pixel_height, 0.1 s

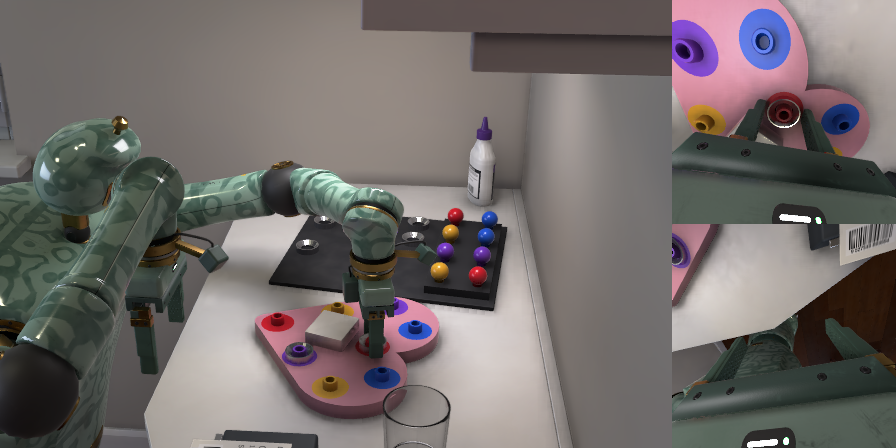R -230 649 982, 0 100 0, -12 0 -99, 110. L 52 771 1160, 1 100 2, 10 1 -100, 51. Base. Camera 808, 0 44 90, 100 1 0

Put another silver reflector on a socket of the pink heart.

R162336160 L372338037500500500507 B500500500
